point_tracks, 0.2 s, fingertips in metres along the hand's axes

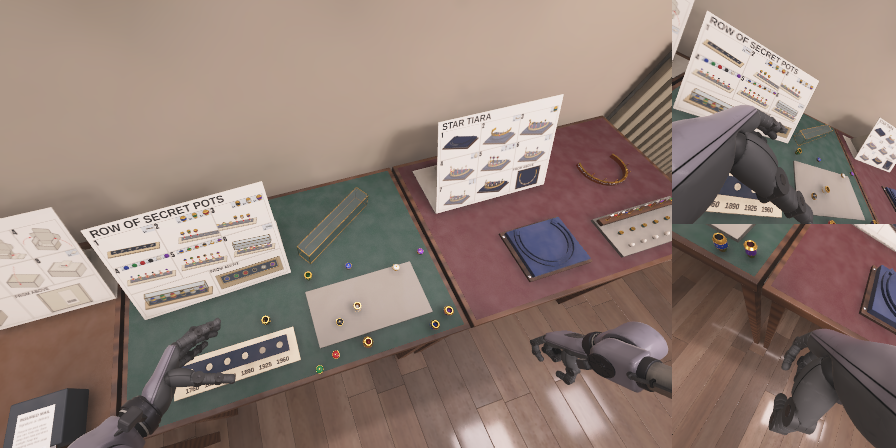R 534 360 765, -1 89 46, -20 -45 87, 19, tips 15 22 108, 23 71 110, 5 43 74, -11 40 66, -27 38 60. L -224 247 597, 83 -9 55, 47 63 -62, 96, tips 15 12 123, 26 -105 124, 5 -106 125, -16 -106 122, -40 -102 103. Base. Head -17 60. Camera 877, 0 -50 -87
0: (565.8, 332.2, 0.710)
1: (555.2, 374.1, 0.748)
2: (542.4, 360.5, 0.782)
3 thumb: (0.015, 0.022, 0.108)
4 index: (0.023, 0.071, 0.110)
5 middle: (0.005, 0.043, 0.074)
6 ring: (-0.011, 0.040, 0.066)
7 little: (-0.027, 0.038, 0.060)
10: (148.1, 371.4, 0.531)
11: (227.5, 377.7, 0.561)
12: (213.2, 324.9, 0.633)
13 thumb: (0.015, 0.012, 0.123)
14 index: (0.026, -0.105, 0.124)
15 middle: (0.005, -0.106, 0.125)
16 ring: (-0.016, -0.106, 0.122)
17 little: (-0.040, -0.102, 0.103)
base: (0.000, 0.000, 0.000)
head: (-0.300, 1.050)

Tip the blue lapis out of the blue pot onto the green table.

0: (549.3, 336.9, 0.707)
1: (541.0, 373.7, 0.757)
2: (525.7, 360.9, 0.787)
4 index: (0.023, 0.071, 0.109)
5 middle: (0.005, 0.043, 0.073)
6 ring: (-0.012, 0.040, 0.066)
10: (148.1, 371.1, 0.531)
11: (227.5, 377.6, 0.561)
12: (213.2, 324.8, 0.633)
